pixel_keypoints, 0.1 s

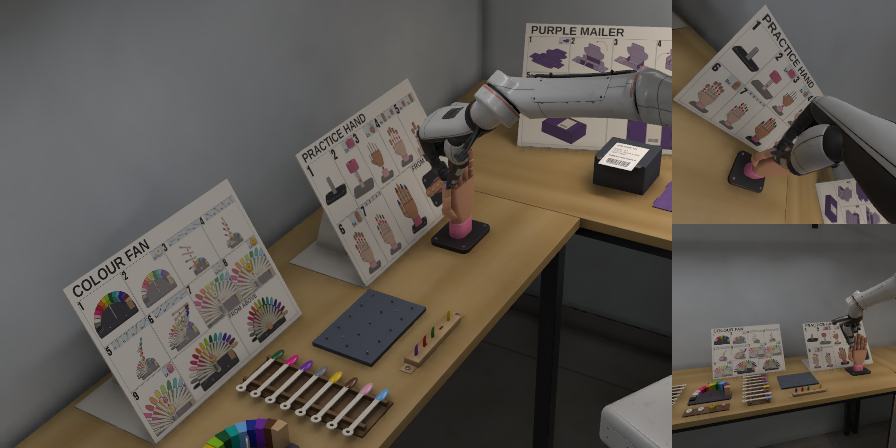R 227 -99 2125, 17 64 75, -74 -42 52, 0, tips 22 58 176, 23 77 177, 9 64 89, -15 61 79, -31 60 72. Base. Camera 1200, -6 -86 -51

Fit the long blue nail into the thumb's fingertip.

R605365501616431500606424502t501508497i501492497m500500500r500500500l501500500
